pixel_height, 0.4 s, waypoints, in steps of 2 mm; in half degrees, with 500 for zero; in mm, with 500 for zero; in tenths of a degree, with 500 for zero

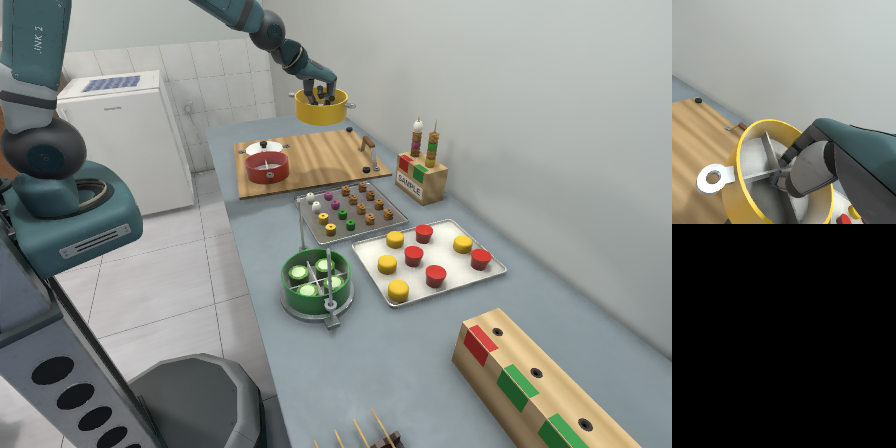R -45 284 919, -1 97 23, 94 -7 33, 0, tips 16 37 124, 16 56 125, 7 45 63. Base. Camera 1382, -1 58 81, 100 2 0

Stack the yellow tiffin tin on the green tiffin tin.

R318126550501529501501t503512496i502489496m500500500 B500500500
